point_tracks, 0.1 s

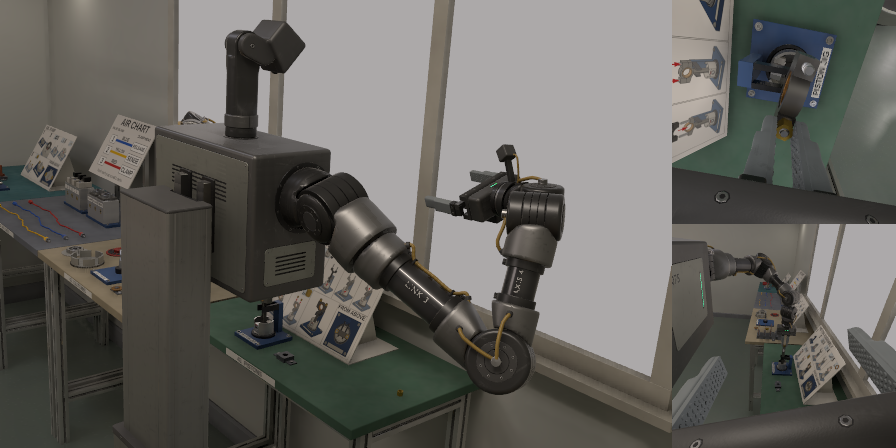R 224 -66 1436, -58 -18 80, 78 -43 46, 110. L -218 163 2199, -6 96 26, -80 11 -59, 15. Base. Camera 920, 6 -96 -26
0: (500.9, 197.8, 1.341)
1: (428.6, 202.1, 1.406)
2: (477.0, 174.3, 1.467)
10: (261.1, 239.5, 2.168)
11: (254.5, 280.1, 2.189)
12: (264.7, 278.2, 2.210)
base: (0.000, 0.000, 0.000)

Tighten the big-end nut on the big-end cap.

0: (500.7, 197.7, 1.341)
1: (428.4, 202.1, 1.406)
2: (476.8, 174.3, 1.466)
10: (260.8, 239.6, 2.167)
11: (255.8, 280.4, 2.188)
12: (262.8, 278.1, 2.210)
